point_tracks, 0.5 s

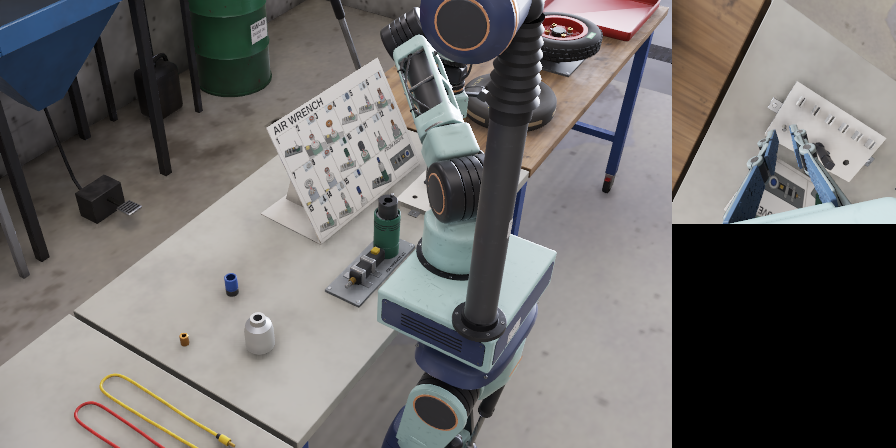R 280 -187 2040, 1 78 63, 21 61 -76, 23. Base. Camera 2029, -1 -78 -63
0: (447.8, 109.8, 1.964)
1: (441.4, 145.8, 2.056)
2: (446.5, 154.8, 2.024)
base: (0.000, 0.000, 0.000)

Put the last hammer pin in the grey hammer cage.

0: (447.0, 119.2, 1.981)
1: (440.7, 154.5, 2.073)
2: (445.8, 163.5, 2.041)
